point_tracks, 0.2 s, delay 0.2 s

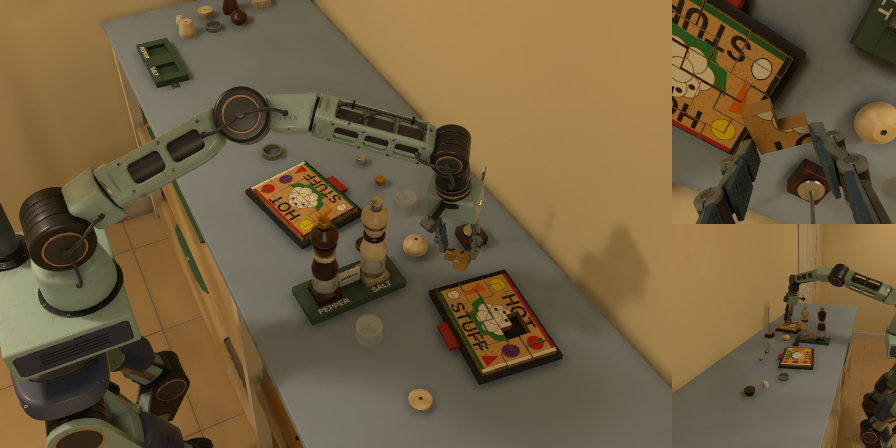R 246 43 1389, 19 60 78, -90 -21 38, 51. Base. Camera 1135, 0 -70 -72
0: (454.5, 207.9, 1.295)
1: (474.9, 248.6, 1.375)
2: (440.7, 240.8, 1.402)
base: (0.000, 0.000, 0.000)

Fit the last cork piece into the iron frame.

0: (473.0, 232.3, 1.267)
1: (494.9, 273.2, 1.343)
2: (466.3, 258.8, 1.379)
